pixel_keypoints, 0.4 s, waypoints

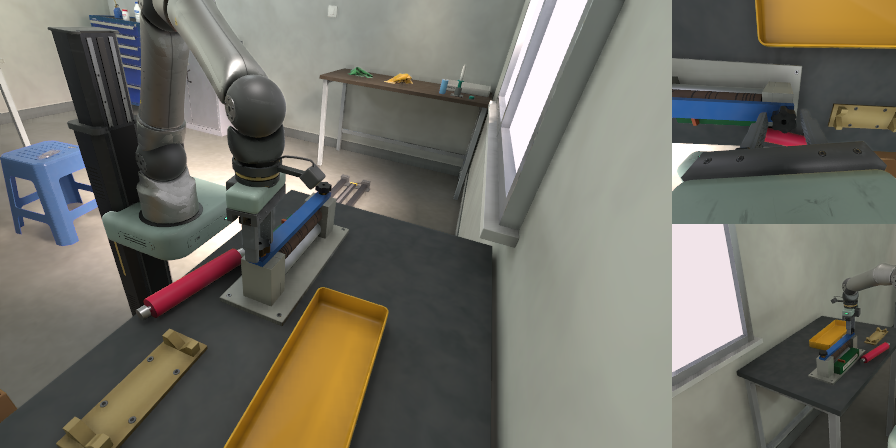R -126 35 563, -10 84 53, -24 50 -83, 47. Camera 1270, 10 -84 -53

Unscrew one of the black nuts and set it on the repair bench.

R422431500427523474419538528
